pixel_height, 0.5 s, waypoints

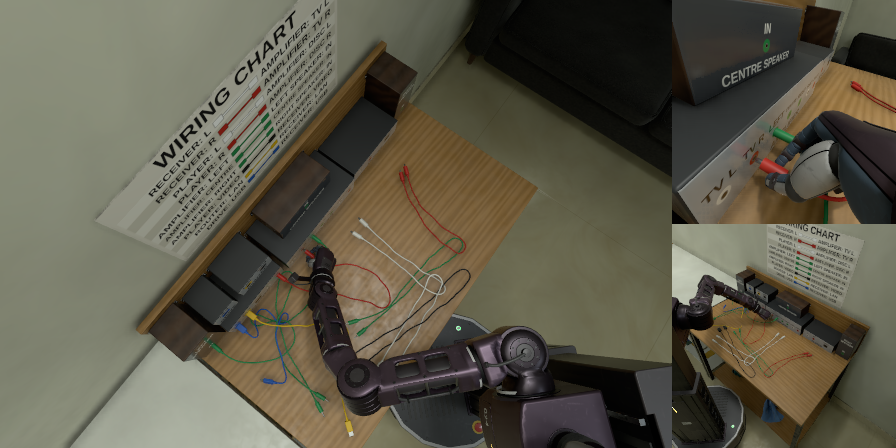R -77 1200 207, -44 86 26, 50 0 87, 2, tips 14 29 104, 13 50 105, 5 38 54, -8 36 47, -18 35 43. Base. Camera 1240, 0 97 24, 100 0 0

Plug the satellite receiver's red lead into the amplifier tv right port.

R308253041500506500498t502510497i502489497m500500499r500500500l500500501 B500500500
